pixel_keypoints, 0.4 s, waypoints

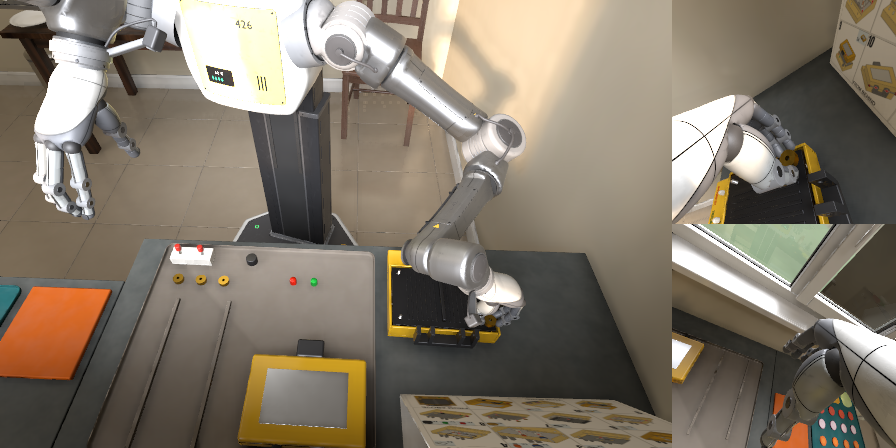R -318 -65 567, 0 64 77, -30 74 -61, 104, tips 9 -10 133, 25 112 135, 7 113 135, -11 113 131. L 320 196 830, 2 64 77, -99 12 -7, 20, tips 15 -32 134, 26 -67 136, 7 -68 135, -11 -44 71. Base. Camera 836, 0 -64 -77

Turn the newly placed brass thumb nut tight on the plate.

R232319500302389500246475500 L671596500647640502659639499t501493499i499505499m500503499r500500499 B500500500
